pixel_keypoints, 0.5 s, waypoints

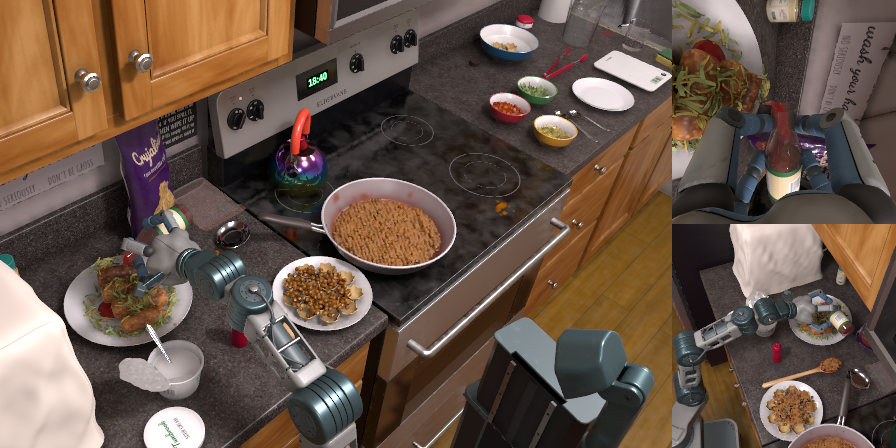R -385 44 1474, -70 -18 69, 27 -96 3, 54, tips 0 -29 156, 27 0 156, 0 44 157, -47 0 157. Camera 1178, 9 -75 -66

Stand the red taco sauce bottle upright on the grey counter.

R347541504302548495315507504t500528485i459498472m500454478r546498479
